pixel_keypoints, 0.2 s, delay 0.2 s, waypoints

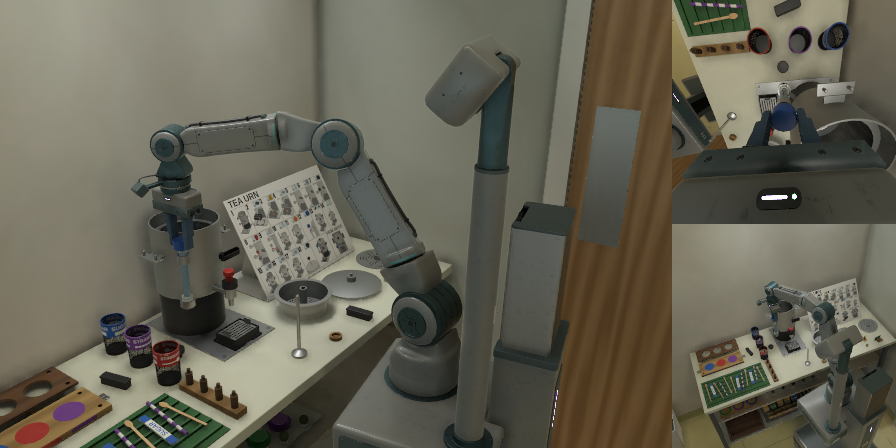R -343 38 1416, 1 93 37, -81 -21 55, 36. Base. Camera 842, -1 -93 -38

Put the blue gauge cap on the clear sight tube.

R340452503353532504339524502 B500500500
